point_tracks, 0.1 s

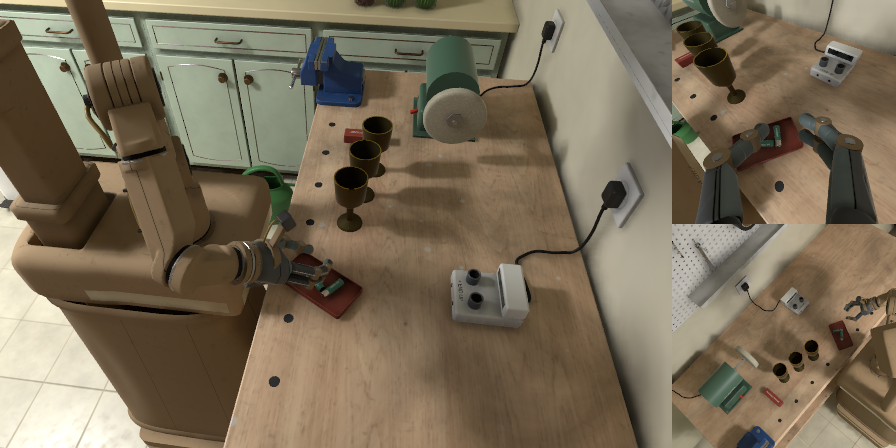R -34 55 739, 69 1 73, 57 61 -55, 30, tips 0 -22 122, 10 22 123, -10 21 123. Camera 740, 0 -67 -74
0: (251.8, 261.1, 0.651)
1: (305.2, 247.6, 0.752)
2: (322.1, 268.0, 0.725)
3: (0.000, -0.022, 0.122)
4: (0.010, 0.022, 0.123)
5: (-0.010, 0.021, 0.123)

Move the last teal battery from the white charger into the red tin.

done
